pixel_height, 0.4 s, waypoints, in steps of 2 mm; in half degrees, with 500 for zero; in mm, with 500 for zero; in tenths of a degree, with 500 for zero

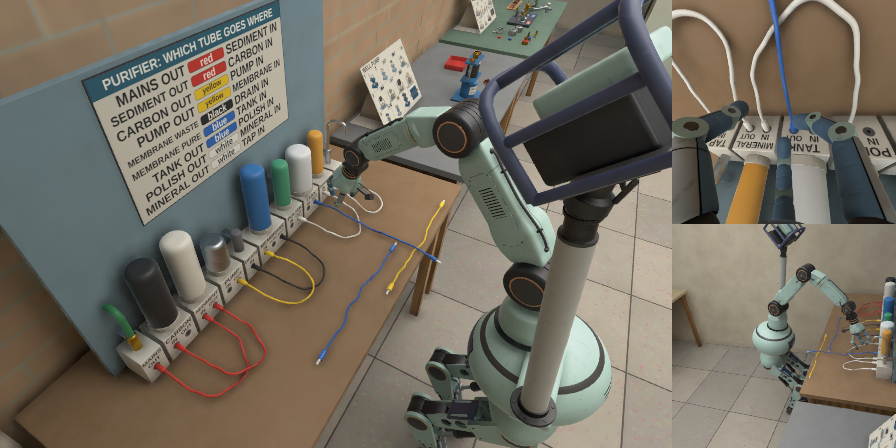R 12 865 1066, -24 91 34, -91 -9 -40, 47, tips 0 -53 147, 18 10 147, -18 11 147. Base. Camera 1766, 0 68 73, 100 0 0

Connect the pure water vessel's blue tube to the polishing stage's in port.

R334198443467566503501t500500500i500499499m500500500 B500500500
